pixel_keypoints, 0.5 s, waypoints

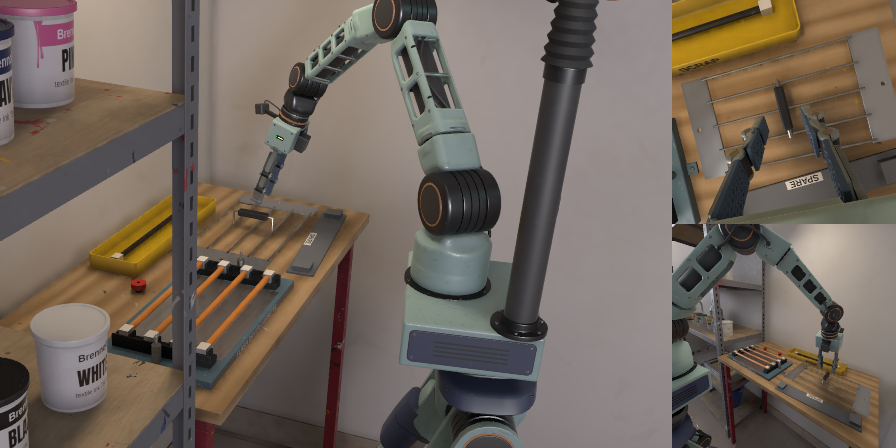R -164 -78 1943, -38 81 44, 29 -35 89, 46. Base. Camera 795, 7 -92 -39

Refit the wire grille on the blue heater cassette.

R437414513413486513423472513
